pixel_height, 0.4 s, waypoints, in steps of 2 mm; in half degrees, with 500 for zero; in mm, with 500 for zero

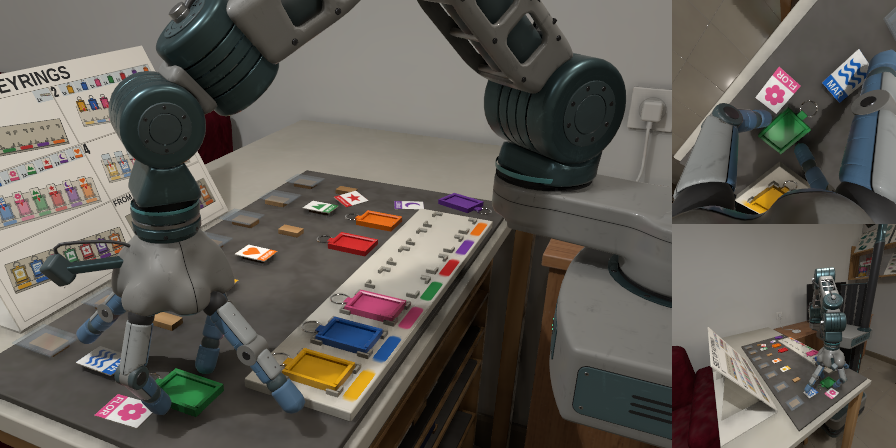R -150 405 560, 0 100 0, 45 0 89, 50, tips 0 -35 157, 124 0 138, 0 34 158, -124 0 138. Camera 1276, 0 39 92, 100 0 0

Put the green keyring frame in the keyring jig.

R182376435500500500490t500505500i500500500m500495500r500500500
